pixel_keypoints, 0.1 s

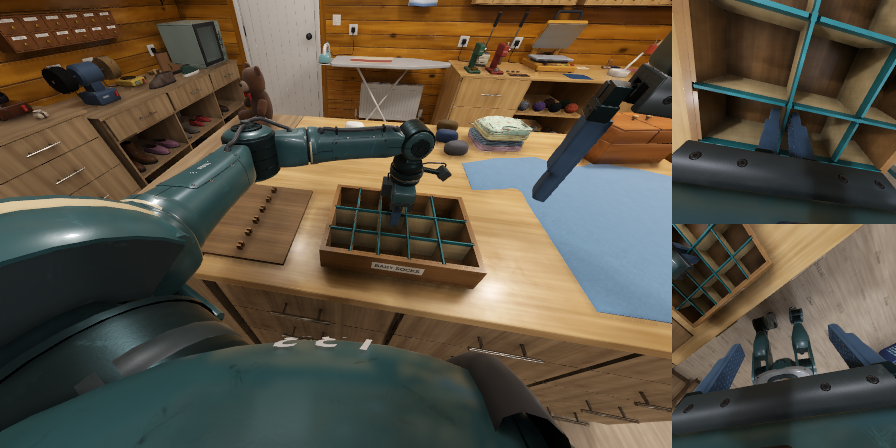R 250 -13 190, 0 70 72, 85 38 -36, 110. L 150 -16 580, 0 70 72, -17 71 -69, 13. Base. Head 32 46. Camera 457, 0 -70 -72

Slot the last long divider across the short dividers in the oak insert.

R924187499 L567431499557497495557481504 B500500500
